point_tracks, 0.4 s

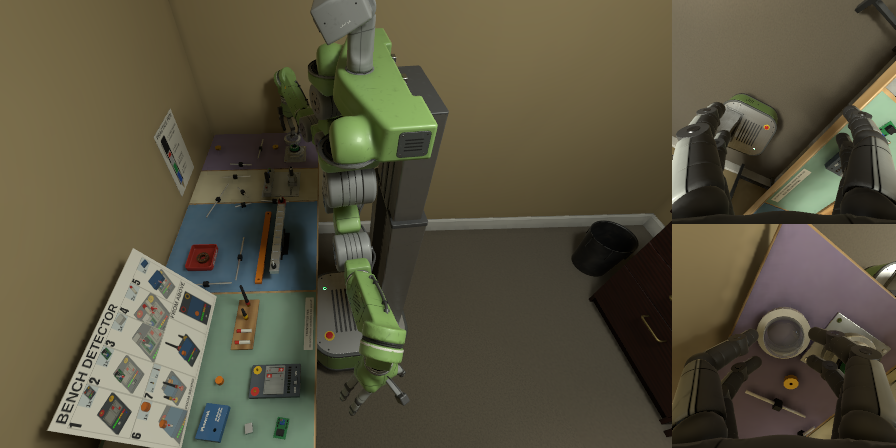R -213 -447 1635, 1 67 74, 56 61 -56, 55, tips 18 -36 146, 18 35 146, -18 35 146, -18 -36 146. L 89 386 821, 1 67 74, -83 43 -37, 126, tips 18 74 147, 18 -74 147, -18 -74 147, -18 74 147. Base. Camera 974, -1 -67 -74
0: (287.6, 106.4, 1.546)
1: (286.6, 126.0, 1.656)
2: (294.3, 133.2, 1.614)
3: (0.018, -0.036, 0.146)
4: (0.018, 0.035, 0.146)
5: (-0.018, 0.035, 0.146)
6: (-0.018, -0.036, 0.146)
10: (376.0, 365.7, 0.732)
11: (347.4, 402.4, 0.794)
12: (395.3, 366.0, 0.848)
13: (0.018, 0.074, 0.147)
14: (0.018, -0.074, 0.147)
15: (-0.018, -0.074, 0.147)
16: (-0.018, 0.074, 0.147)
base: (0.000, 0.000, 0.000)

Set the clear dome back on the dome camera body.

0: (288.2, 111.8, 1.565)
1: (287.3, 130.7, 1.676)
2: (294.9, 137.9, 1.634)
10: (376.0, 365.8, 0.732)
11: (347.4, 402.4, 0.794)
12: (395.3, 366.0, 0.848)
